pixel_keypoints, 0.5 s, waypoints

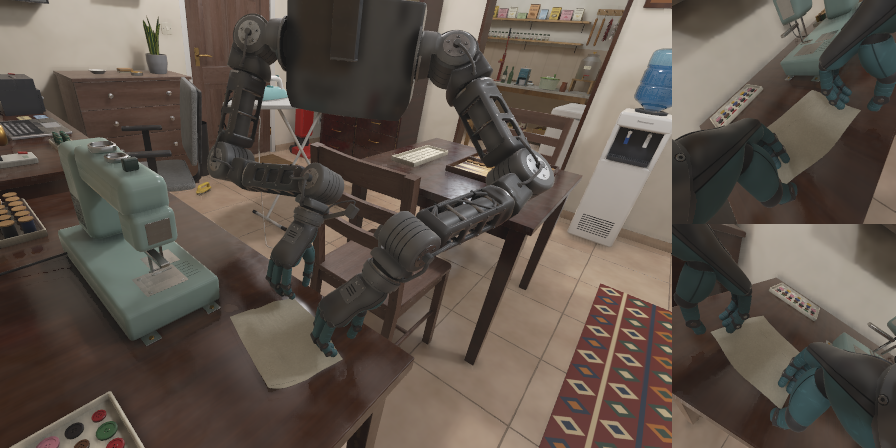R -81 133 744, 2 87 49, -65 39 -66, 31, tips 15 24 124, 21 70 125, 4 70 125, -12 70 122. L 8 201 633, -1 84 55, 93 -18 31, 30, tips 15 -26 124, 21 -70 125, 4 -71 125, -12 -70 122. Camera 512, 8 -88 -47

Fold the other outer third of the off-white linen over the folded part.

R457520499471583501452603496t500499500i499500500m500500500r500501500 L504593496517661496488674496t500502500i500501501m500501501r500500500
